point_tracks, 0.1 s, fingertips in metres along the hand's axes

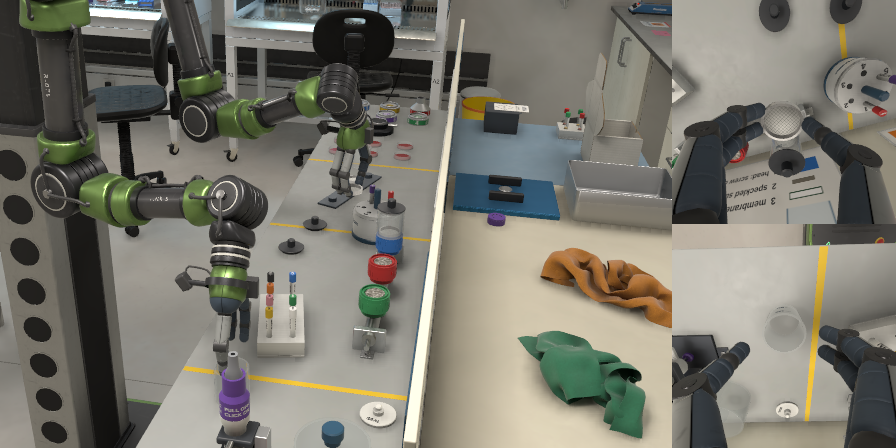R -168 199 1205, -3 90 43, 10 -43 90, 73, tips 0 -46 146, 12 45 147, -12 44 147. L 34 -84 1601, -3 90 44, 55 -35 76, 39, tips 0 28 145, 12 -28 147, -12 -29 146. Base. Camera 1622, 3 -90 -43
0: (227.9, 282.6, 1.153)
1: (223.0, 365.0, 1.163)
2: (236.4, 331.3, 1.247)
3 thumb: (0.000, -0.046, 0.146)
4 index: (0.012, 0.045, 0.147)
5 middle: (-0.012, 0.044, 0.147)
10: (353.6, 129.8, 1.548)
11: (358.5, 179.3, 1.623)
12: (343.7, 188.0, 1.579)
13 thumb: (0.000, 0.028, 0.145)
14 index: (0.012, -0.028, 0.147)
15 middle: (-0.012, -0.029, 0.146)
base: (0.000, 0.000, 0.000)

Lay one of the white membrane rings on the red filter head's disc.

0: (227.7, 282.7, 1.153)
1: (222.8, 365.2, 1.163)
2: (236.3, 331.3, 1.247)
5 middle: (-0.012, 0.045, 0.147)
10: (365.8, 130.4, 1.480)
11: (369.1, 183.7, 1.548)
12: (356.4, 189.9, 1.516)
13 thumb: (0.000, 0.022, 0.144)
14 index: (0.012, -0.023, 0.146)
15 middle: (-0.012, -0.024, 0.146)
